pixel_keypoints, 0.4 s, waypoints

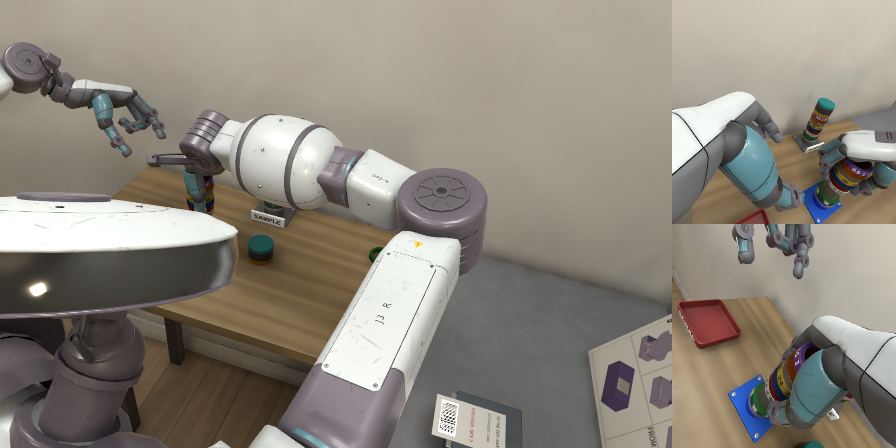R -297 -43 1097, -12 78 61, -25 -62 75, 47, tips 22 22 153, 30 90 154, 6 89 154. L -425 -185 1099, 53 83 19, -51 49 -71, 50, tips 21 -10 154, 21 -106 155, 8 -54 93. Camera 792, 12 -78 -61

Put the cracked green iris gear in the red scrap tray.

R361362465364448472362428463t501517497i500489498m500493498 L279313503301393505323377500t500496500i501505500m500500499
